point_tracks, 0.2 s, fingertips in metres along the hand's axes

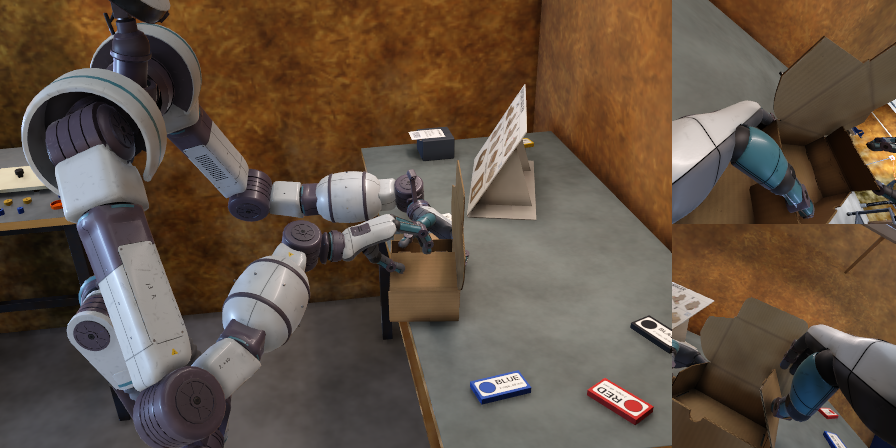R 162 68 1520, 72 50 49, 68 -66 -32, 54, tips 20 21 153, 30 96 155, 6 96 154. L 236 76 1727, -34 64 -69, -94 -29 20, 119, tips 31 14 151, 30 -130 153, 6 -130 155. Base. Camera 946, -7 -88 -47
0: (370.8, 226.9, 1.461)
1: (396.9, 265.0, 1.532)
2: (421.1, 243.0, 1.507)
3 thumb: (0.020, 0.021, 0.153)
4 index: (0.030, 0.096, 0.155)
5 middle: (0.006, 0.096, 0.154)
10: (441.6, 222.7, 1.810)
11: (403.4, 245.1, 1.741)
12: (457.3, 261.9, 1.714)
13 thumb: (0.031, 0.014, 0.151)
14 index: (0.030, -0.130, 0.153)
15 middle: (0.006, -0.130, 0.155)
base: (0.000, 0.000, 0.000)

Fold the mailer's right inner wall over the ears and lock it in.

0: (376.3, 226.9, 1.474)
1: (399.8, 268.1, 1.539)
2: (424.4, 245.2, 1.523)
3 thumb: (0.022, 0.020, 0.154)
10: (441.4, 225.5, 1.813)
11: (405.1, 248.6, 1.743)
12: (455.1, 263.6, 1.716)
13 thumb: (0.018, 0.008, 0.152)
15 middle: (0.006, -0.126, 0.155)
